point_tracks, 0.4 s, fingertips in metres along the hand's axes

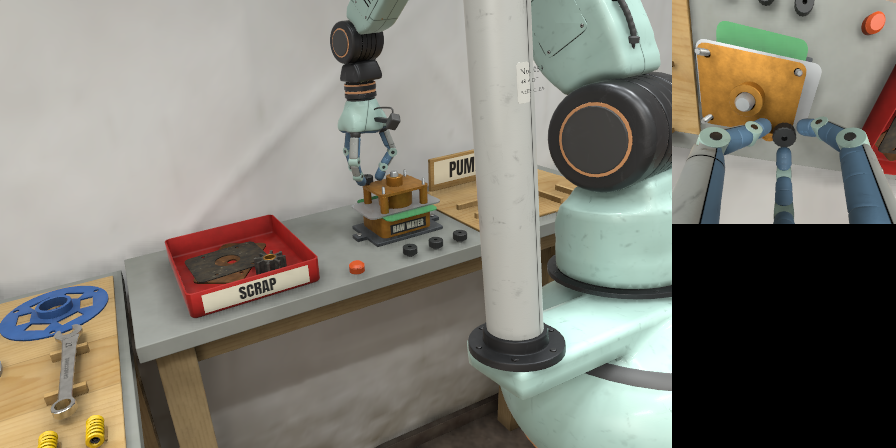R 60 -98 1003, 9 92 38, -99 12 -6, 32, tips 0 -25 147, 21 12 146, -21 12 147. Base. Camera 408, -9 -92 -38
0: (361.0, 113.1, 0.958)
1: (378.3, 172.3, 1.005)
2: (352.2, 175.3, 1.002)
3 thumb: (0.000, -0.025, 0.147)
4 index: (0.021, 0.012, 0.146)
5 middle: (-0.021, 0.012, 0.147)
base: (0.000, 0.000, 0.000)

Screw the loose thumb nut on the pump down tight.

0: (361.3, 113.1, 0.959)
1: (371.0, 170.0, 1.025)
2: (359.5, 177.7, 0.983)
4 index: (0.021, 0.013, 0.146)
